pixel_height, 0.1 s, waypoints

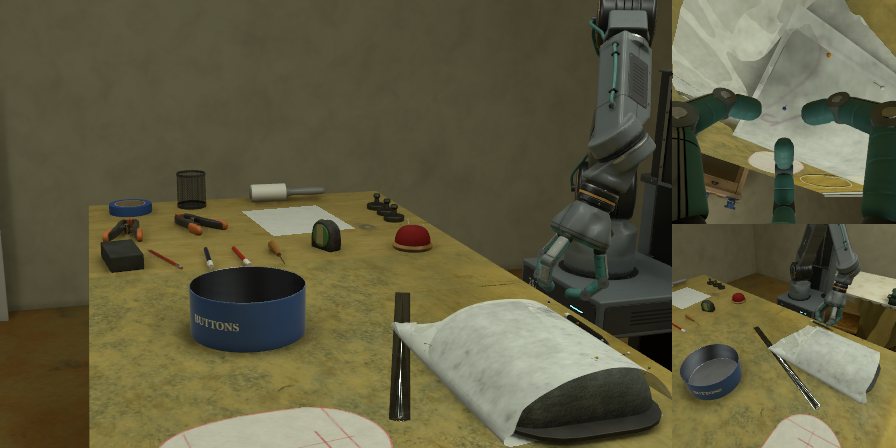R 349 420 1226, -38 92 -10, 28 1 -96, 36, tips 0 -29 135, 21 12 132, -21 12 132. Camera 524, 0 25 97, 100 -1 0

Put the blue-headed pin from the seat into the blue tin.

R552292102500500501501t500503497i502501501m498501501
